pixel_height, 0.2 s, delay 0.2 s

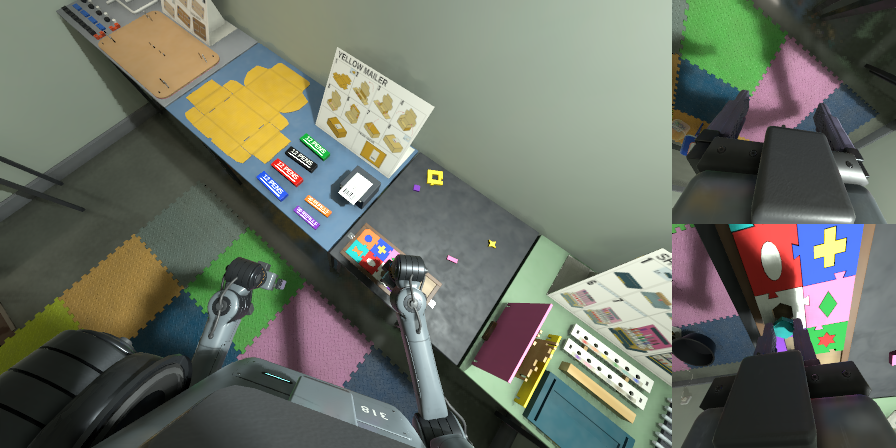R 185 789 71, 0 100 0, 68 0 74, 27. L -228 776 58, 0 100 0, 96 0 -29, 94. Base. Camera 835, 0 95 31, 100 0 0

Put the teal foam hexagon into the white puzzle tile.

R385273039500499500490 L267279059500500500500 B500500500
